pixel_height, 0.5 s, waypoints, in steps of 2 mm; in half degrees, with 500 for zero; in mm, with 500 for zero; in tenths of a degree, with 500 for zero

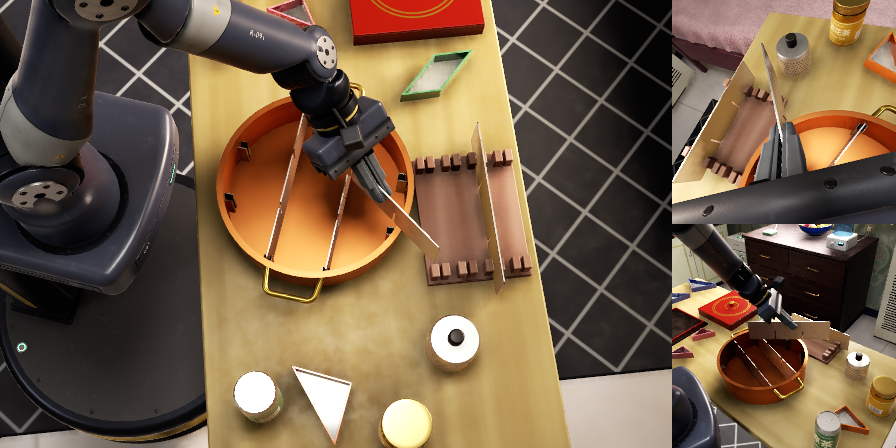R 55 1110 414, 45 74 -51, -74 -1 -67, 2. Base. Camera 2042, 0 95 31, 100 0 0

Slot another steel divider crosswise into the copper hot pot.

R316189464501432500498 B500500500
